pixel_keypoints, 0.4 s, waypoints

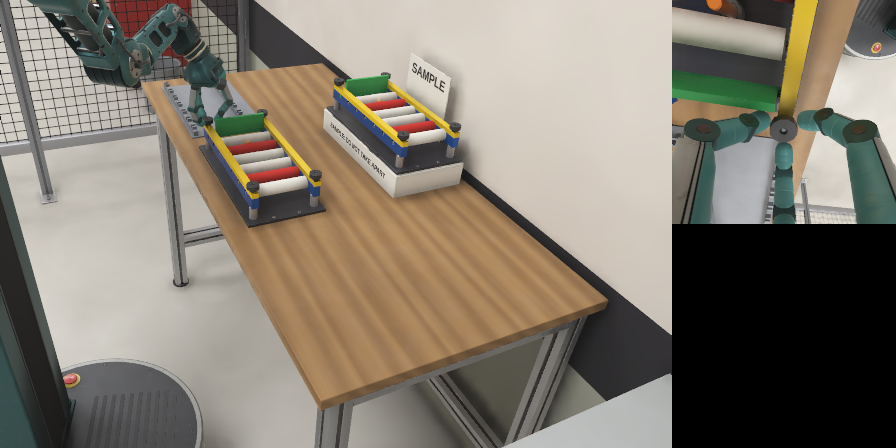R -319 -264 1500, -7 82 57, -99 0 -11, 31, tips 0 -24 151, 20 12 152, -20 12 152. Base. Camera 756, 7 -82 -57

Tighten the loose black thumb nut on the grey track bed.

R368270500381336508360343492t500499501i501500500m499501500 B500500500
